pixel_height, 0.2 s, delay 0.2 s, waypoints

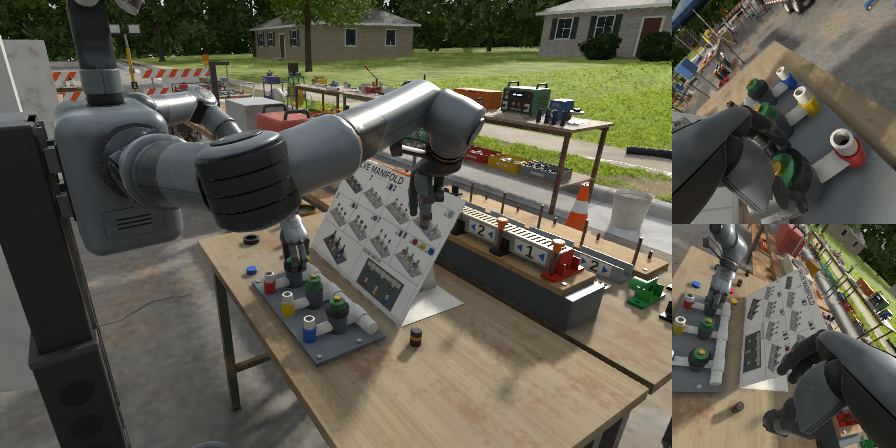R 163 296 744, 0 100 0, 1 0 100, 46, tips 17 16 124, 26 78 125, 6 78 125, -13 40 67. L -128 577 1075, 0 100 0, -50 0 87, 54, tips 17 -8 124, 26 -78 125, 6 -79 125, -14 -43 56. Base. Camera 665, 0 39 92, 100 0 0

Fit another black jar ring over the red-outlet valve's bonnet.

R421214369499500500501t499500500i500500500m500500500r500500500 L291262088499500500512t500506500i501489500m500490500r500502504 B500500500
